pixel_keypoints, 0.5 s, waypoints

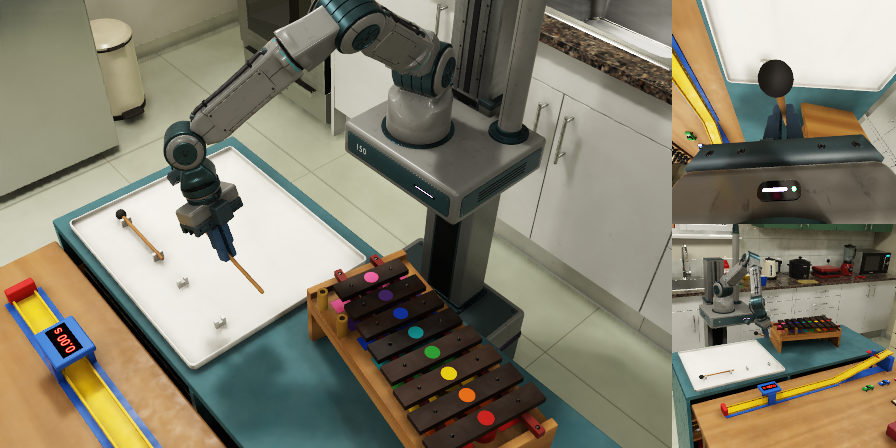R -202 52 1411, 25 83 50, 64 -52 56, 6. Base. Camera 1181, 0 -73 -68

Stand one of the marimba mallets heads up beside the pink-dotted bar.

R442454418430527444437517443 B500500500
